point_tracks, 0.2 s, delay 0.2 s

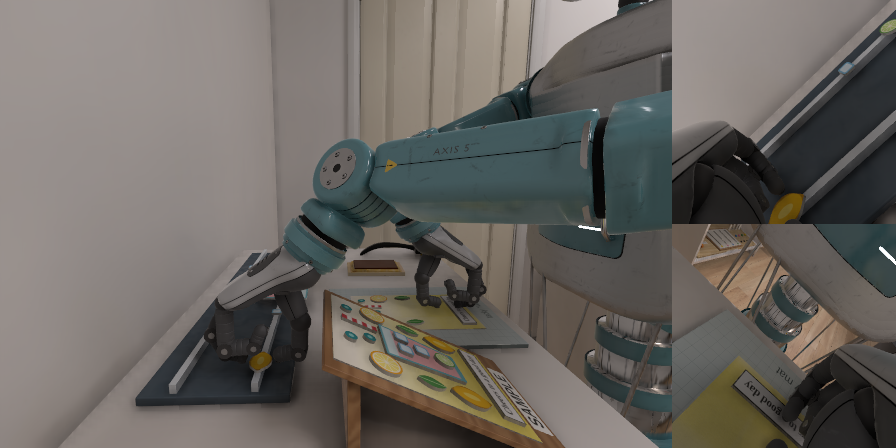R 171 133 552, -5 99 17, 100 4 3, 9, tips 17 29 106, 18 64 107, 6 43 73. L -82 153 389, 1 99 17, 100 -1 2, 14, tips 17 -26 107, 17 -67 108, 6 -43 74. Base. Camera 234, -1 -98 -17
0: (454.4, 232.9, 0.532)
1: (437.1, 309.4, 0.551)
2: (455.9, 310.0, 0.552)
3: (0.017, 0.029, 0.106)
4: (0.018, 0.064, 0.107)
5: (0.006, 0.043, 0.073)
10: (254.6, 257.0, 0.369)
11: (275.5, 364.3, 0.390)
12: (243.5, 364.9, 0.389)
13: (0.017, -0.026, 0.107)
14: (0.017, -0.067, 0.108)
15: (0.006, -0.043, 0.074)
base: (0.000, 0.000, 0.000)

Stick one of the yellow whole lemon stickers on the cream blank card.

0: (445.6, 221.8, 0.535)
1: (430.9, 298.2, 0.557)
2: (453.6, 298.8, 0.554)
3: (0.017, 0.026, 0.106)
4: (0.017, 0.069, 0.108)
10: (254.5, 257.9, 0.369)
11: (273.8, 365.1, 0.390)
12: (245.0, 365.6, 0.389)
13: (0.018, -0.029, 0.106)
14: (0.017, -0.064, 0.107)
15: (0.007, -0.043, 0.074)
